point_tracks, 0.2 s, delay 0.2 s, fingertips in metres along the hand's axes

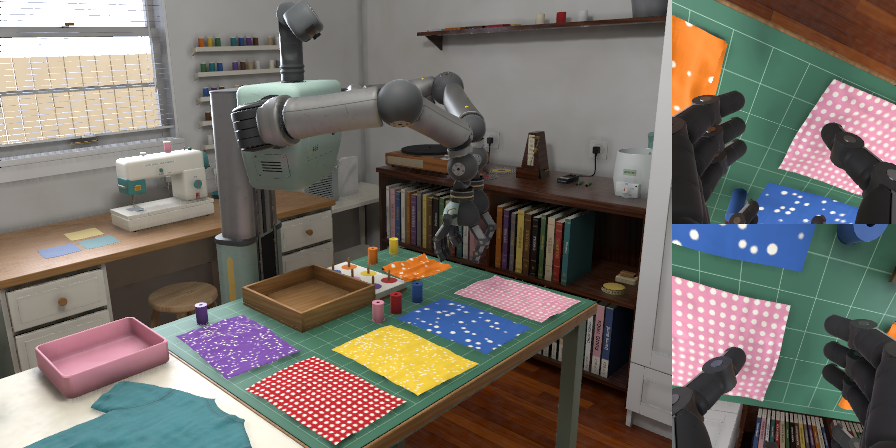R 325 81 1587, 3 96 26, -86 -11 50, 64, tips 0 -41 145, 23 40 147, 0 40 147, -23 40 147. L 380 46 1704, 3 96 26, 87 10 -48, 62, tips 0 40 145, 23 -40 147, 0 -40 147, -23 -39 147. Base. Camera 624, -4 -96 -27
0: (460.4, 209.5, 1.555)
1: (474.9, 256.2, 1.566)
2: (444.0, 251.9, 1.608)
3 thumb: (0.000, -0.041, 0.145)
4 index: (0.023, 0.040, 0.147)
5 middle: (0.000, 0.040, 0.147)
6 ring: (-0.023, 0.040, 0.147)
10: (471.4, 197.6, 1.672)
11: (484.9, 241.0, 1.684)
12: (456.1, 237.7, 1.723)
13 thumb: (0.000, 0.040, 0.145)
14 index: (0.023, -0.040, 0.147)
15 middle: (0.000, -0.040, 0.147)
16 ring: (-0.023, -0.039, 0.147)
base: (0.000, 0.000, 0.000)

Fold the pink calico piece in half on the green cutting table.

0: (478.7, 216.3, 1.518)
1: (496.7, 266.2, 1.513)
2: (458.5, 257.4, 1.586)
3 thumb: (0.000, -0.055, 0.145)
4 index: (0.023, 0.053, 0.147)
5 middle: (0.000, 0.053, 0.147)
6 ring: (-0.023, 0.053, 0.147)
10: (498.1, 202.9, 1.626)
11: (516.0, 249.1, 1.622)
12: (478.7, 242.5, 1.693)
13 thumb: (0.000, 0.055, 0.145)
14 index: (0.023, -0.053, 0.147)
15 middle: (0.000, -0.053, 0.147)
16 ring: (-0.023, -0.053, 0.147)
